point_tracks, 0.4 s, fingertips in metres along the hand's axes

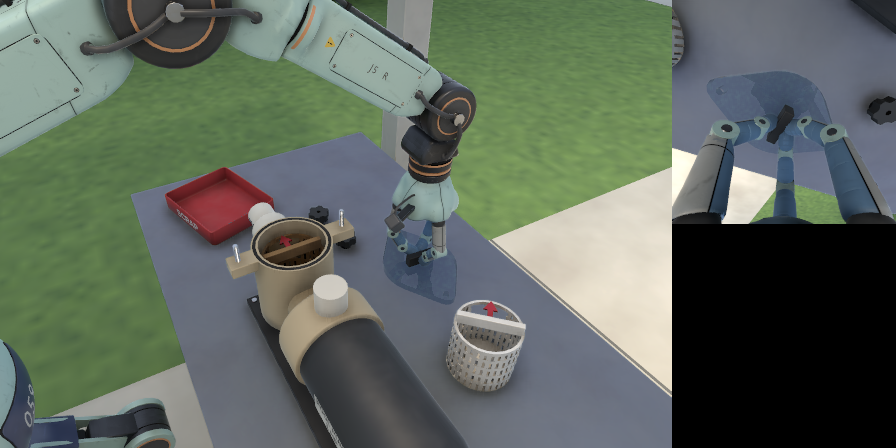R 132 44 785, 1 78 62, -40 -57 72, 5, tips 0 -16 145, 6 6 143, -5 6 143. Base. Camera 1248, -2 -78 -63
0: (425.7, 188.6, 0.711)
1: (422.0, 255.5, 0.776)
2: (413.8, 245.9, 0.795)
3 thumb: (0.000, -0.016, 0.145)
4 index: (0.006, 0.006, 0.143)
5 middle: (-0.005, 0.006, 0.143)
base: (0.000, 0.000, 0.000)

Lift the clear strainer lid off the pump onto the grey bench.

0: (422.7, 203.6, 0.728)
1: (421.8, 268.9, 0.791)
2: (410.3, 257.1, 0.814)
3 thumb: (0.000, 0.007, 0.131)
4 index: (-0.015, -0.009, 0.125)
5 middle: (0.015, -0.009, 0.124)
